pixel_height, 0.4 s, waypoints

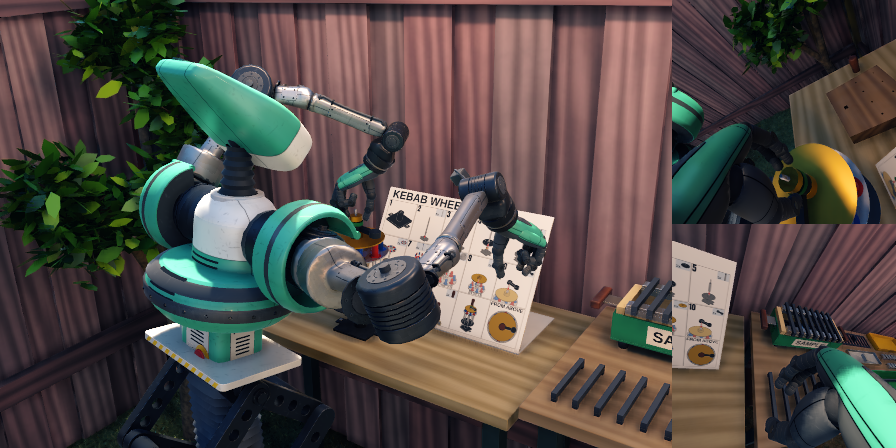R 306 586 1253, -7 99 16, 92 1 38, 34, tips 15 22 124, 24 71 126, 6 71 126, -10 40 66, -22 39 59. L 19 587 1593, 0 100 0, 93 0 -36, 34, tips 15 -22 124, 24 -72 126, 6 -72 125, -10 -40 66, -22 -39 60. Base. Camera 888, -2 36 93, 100 5 0

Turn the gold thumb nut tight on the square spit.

R511268302500500500499t500501500r500500500l501501499 L355213302500503500494t500497500i500505500m500503500r500500499l500500500 B500500500
